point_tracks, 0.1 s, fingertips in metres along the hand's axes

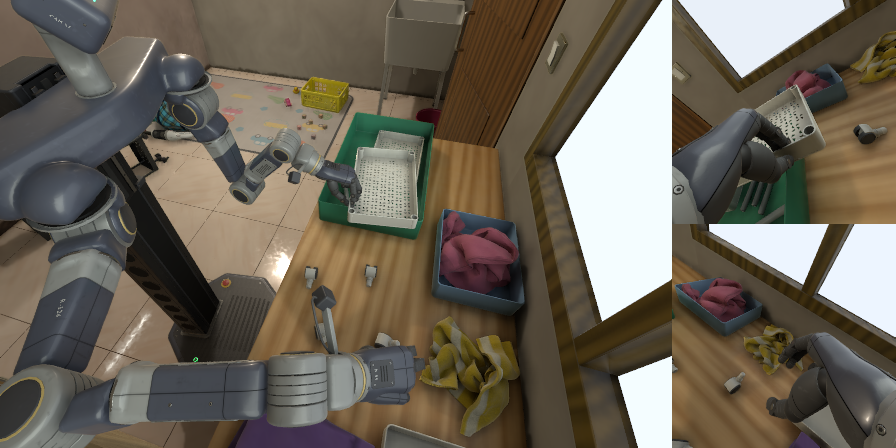R 84 234 538, 7 35 93, 100 -6 -5, 52, tips 15 13 124, 24 80 125, 7 80 125, -10 40 66, -21 39 60. L 40 -63 885, 31 71 63, -95 17 27, 0, tips 15 -40 123, 23 -51 125, 6 -52 125, -10 -43 55, -22 -42 51. Base. Camera 788, 1 -64 -76
0: (389.8, 361.9, 0.426)
1: (362.4, 358.2, 0.540)
2: (404.0, 356.6, 0.536)
3 thumb: (0.015, 0.013, 0.124)
4 index: (0.024, 0.080, 0.125)
5 middle: (0.007, 0.080, 0.125)
6 ring: (-0.010, 0.040, 0.066)
7 little: (-0.021, 0.039, 0.060)
10: (336.2, 166.4, 0.809)
11: (345.6, 201.8, 0.888)
12: (352.3, 200.5, 0.882)
13 thumb: (0.015, -0.040, 0.123)
14 index: (0.023, -0.051, 0.125)
15 middle: (0.006, -0.052, 0.125)
16 ring: (-0.010, -0.043, 0.055)
17 little: (-0.022, -0.042, 0.051)
base: (0.000, 0.000, 0.000)

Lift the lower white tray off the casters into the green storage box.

0: (389.9, 361.8, 0.426)
1: (362.4, 358.2, 0.540)
2: (404.2, 356.6, 0.536)
4 index: (0.023, 0.079, 0.125)
5 middle: (0.007, 0.081, 0.125)
6 ring: (-0.010, 0.041, 0.066)
10: (341.0, 153.7, 0.844)
11: (349.3, 188.9, 0.922)
12: (355.8, 187.6, 0.917)
13 thumb: (0.022, -0.075, 0.103)
14 index: (0.018, -0.031, 0.115)
15 middle: (0.005, -0.033, 0.112)
16 ring: (-0.011, -0.044, 0.055)
